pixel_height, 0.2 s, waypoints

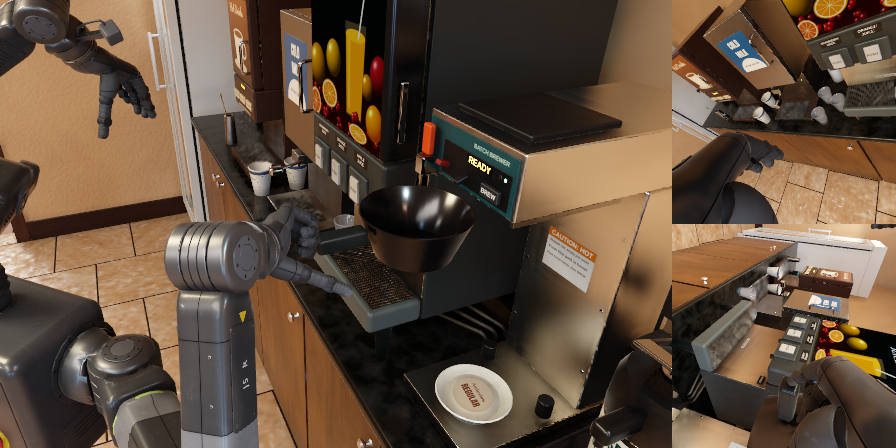R -13 392 582, 78 53 34, -40 0 92, 72, tips 15 -13 123, 16 106 123, 6 43 74, -10 40 66, -22 39 59. L -367 303 898, 0 100 0, -37 0 -93, 96, tips 15 12 123, 21 -106 124, 4 -106 125, -13 -107 122, -28 -104 102. Camera 887, 0 49 87, 100 0 0

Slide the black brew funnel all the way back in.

R387248495500501501501t500500500i499499500m500500500r500500500l500500500 L127120584500500500500
